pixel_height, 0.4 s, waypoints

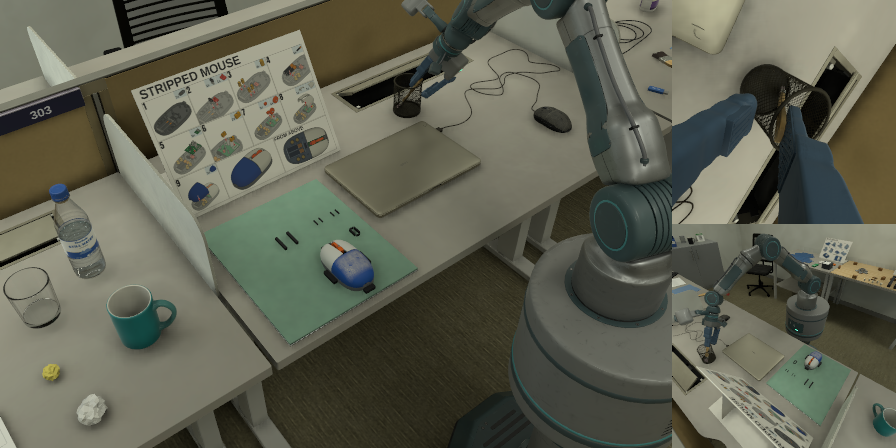R 182 886 1455, -42 85 33, -67 -53 52, 26. Base. Camera 981, -2 69 73, 100 3 0

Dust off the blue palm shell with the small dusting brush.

R417081096500500500474 B500500500
